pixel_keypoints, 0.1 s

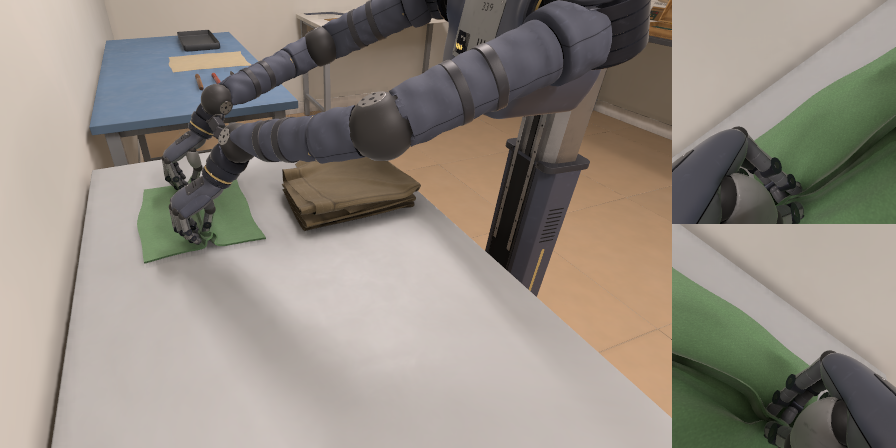R -363 -89 1055, 1 87 50, -93 19 -31, 5, tips 18 33 124, 24 51 125, 4 53 126, -13 47 122, -28 49 109. L -290 16 901, -4 79 61, 93 -19 31, 4, tips 16 -30 125, 24 -47 125, 4 -50 124, -13 -47 122, -28 -49 109. Base. Camera 534, 0 -83 -56

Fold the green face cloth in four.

R341376503355446502347447505t501530487i495484493m500489495r500500499l500501500 L351439502365510500356513503t503466486i495516492m501507497r500500500l500500500 B500500500
